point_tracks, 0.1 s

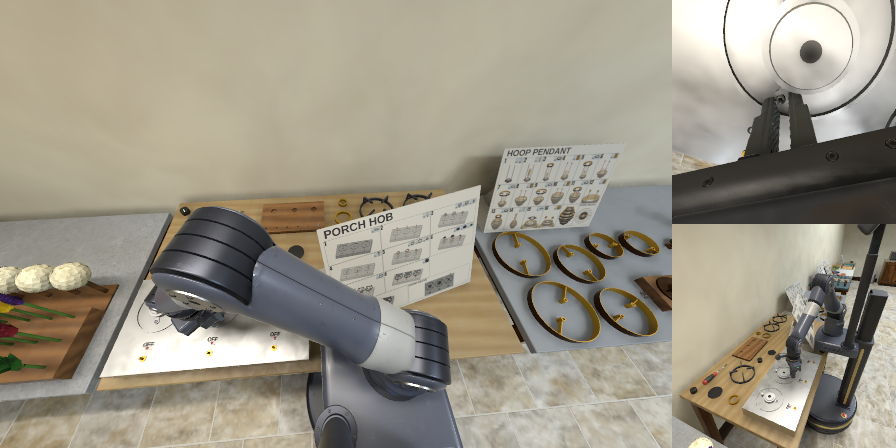R -352 282 658, 0 59 81, 67 -60 44, 12. Base. Camera 778, 0 -59 -81
0: (194.4, 307.2, 0.562)
1: (210.0, 323.4, 0.651)
2: (220.0, 314.7, 0.666)
base: (0.000, 0.000, 0.000)

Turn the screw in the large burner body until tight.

0: (193.2, 307.9, 0.560)
1: (209.2, 322.3, 0.653)
2: (219.1, 317.1, 0.661)
